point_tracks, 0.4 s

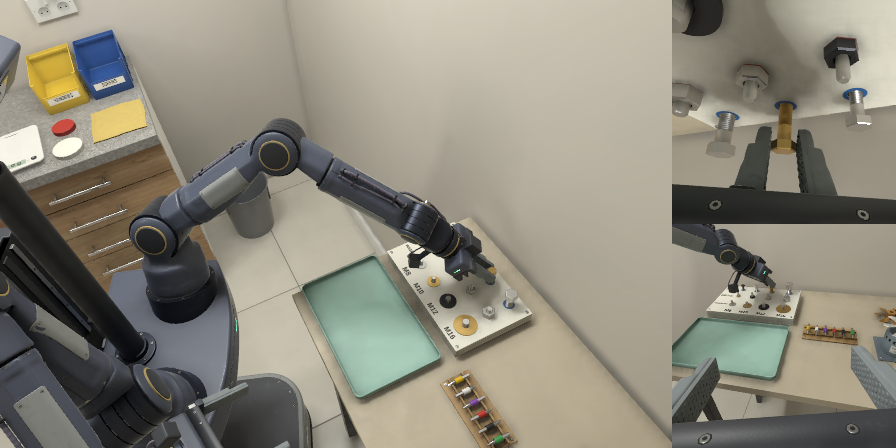R -114 294 777, 79 -25 56, 60 51 -62, 110. L 334 103 1139, 77 47 44, 9 -75 65, 21. Base. Camera 1023, -11 -66 -75
0: (182.6, 458.8, 0.710)
1: (238.1, 388.0, 0.818)
2: (282.1, 452.5, 0.737)
10: (450.6, 245.3, 1.087)
11: (486.2, 262.6, 1.153)
12: (487.9, 277.6, 1.126)
base: (0.000, 0.000, 0.000)

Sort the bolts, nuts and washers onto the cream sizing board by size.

10: (450.4, 247.5, 1.093)
11: (486.2, 268.3, 1.152)
12: (487.1, 275.7, 1.139)
